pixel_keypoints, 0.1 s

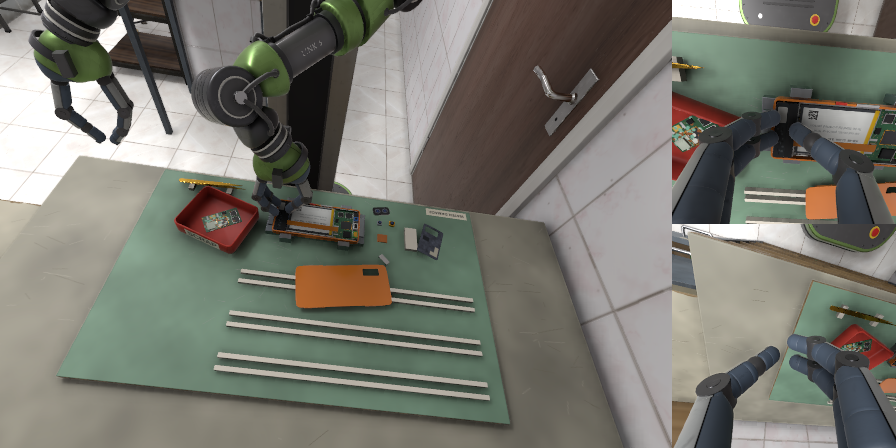R -385 -153 544, -5 75 66, 96 -15 25, 8, tips 0 -13 145, 12 12 147, -12 12 147. L -102 -35 616, -12 55 83, 99 14 5, 9, tips 0 14 145, 12 -12 147, -12 -12 146. Base. Camera 1388, 13 -56 -82

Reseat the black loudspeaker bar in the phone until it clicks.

R237246500t500500500i500500500m500500500 L445404498455473498437469498t500500500i500500500m500500500 B500500500
